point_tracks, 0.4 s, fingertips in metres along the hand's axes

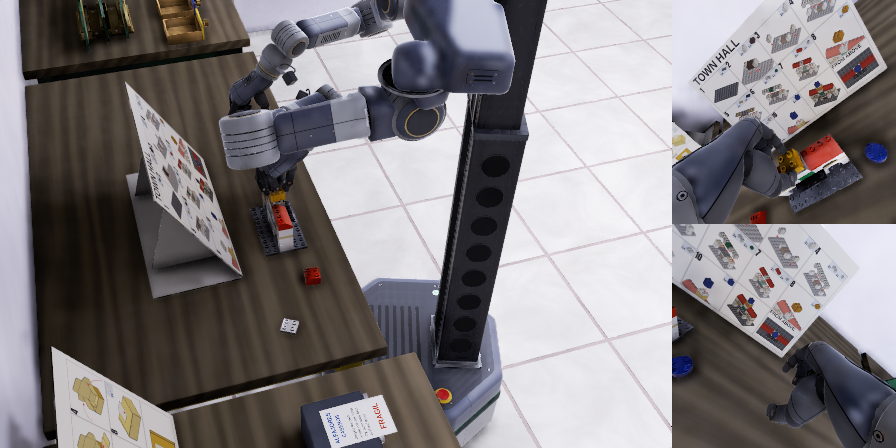R -212 -243 1908, -1 73 69, -95 20 -23, 35, tips 15 12 125, 15 81 125, 6 44 74, -9 40 66, -21 39 59. L -131 -78 1707, -2 72 69, 95 -20 23, 15, tips 15 -26 124, 15 -67 125, 7 -45 62, -10 -42 56, -22 -41 51. Base. Camera 1243, 1 -72 -69
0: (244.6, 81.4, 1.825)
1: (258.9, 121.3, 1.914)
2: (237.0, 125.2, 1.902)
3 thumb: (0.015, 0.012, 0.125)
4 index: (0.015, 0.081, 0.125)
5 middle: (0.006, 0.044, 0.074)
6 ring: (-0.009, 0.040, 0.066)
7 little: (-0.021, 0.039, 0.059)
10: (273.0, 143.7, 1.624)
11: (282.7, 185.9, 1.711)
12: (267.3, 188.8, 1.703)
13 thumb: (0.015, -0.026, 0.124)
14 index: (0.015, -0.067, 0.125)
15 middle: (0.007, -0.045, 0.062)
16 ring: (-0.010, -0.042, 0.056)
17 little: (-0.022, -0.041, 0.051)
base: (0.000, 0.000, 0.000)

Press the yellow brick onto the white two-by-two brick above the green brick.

5 middle: (0.006, 0.044, 0.075)
6 ring: (-0.010, 0.040, 0.065)
10: (273.5, 145.9, 1.629)
11: (279.6, 188.6, 1.714)
12: (270.5, 190.3, 1.709)
13 thumb: (0.016, -0.044, 0.119)
14 index: (0.017, -0.050, 0.120)
15 middle: (0.007, -0.044, 0.063)
16 ring: (-0.011, -0.042, 0.056)
17 little: (-0.021, -0.041, 0.051)
